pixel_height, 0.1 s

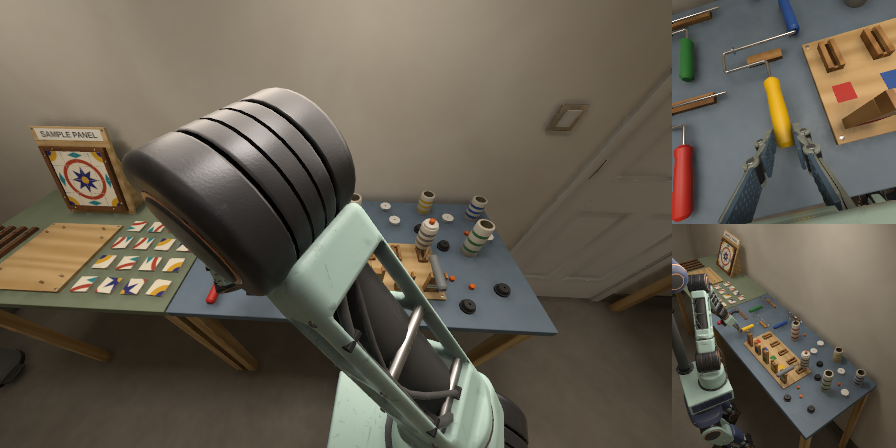R -190 614 374, 4 87 50, 100 -1 -6, 27. Base. Camera 675, 0 72 70, 100 0 0

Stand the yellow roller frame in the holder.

R277265103500500493489 B500500500
